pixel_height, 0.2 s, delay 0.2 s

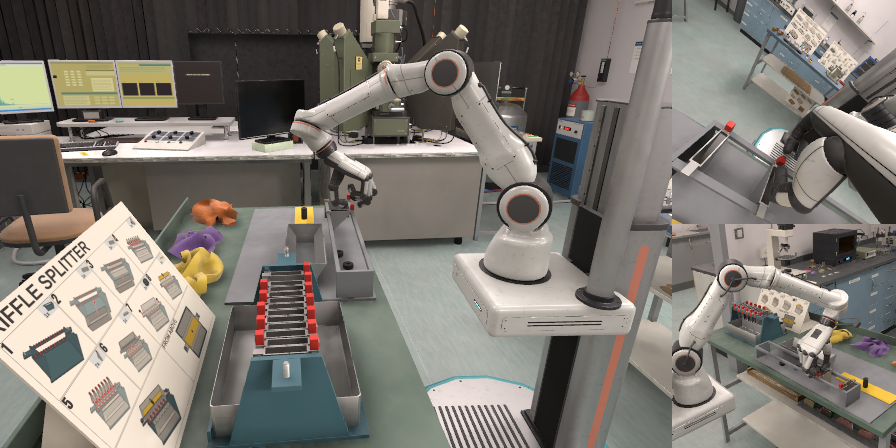R 54 421 1281, 1 100 -1, 100 -1 9, 13, tips 25 42 155, 25 91 157, 9 61 105, -14 57 93, -31 56 84. Base. Camera 509, 0 35 94, 100 -1 0

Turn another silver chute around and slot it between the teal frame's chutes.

R352211077500498500499t500500500i500498500m500500500r500500500l500500500 B500500500
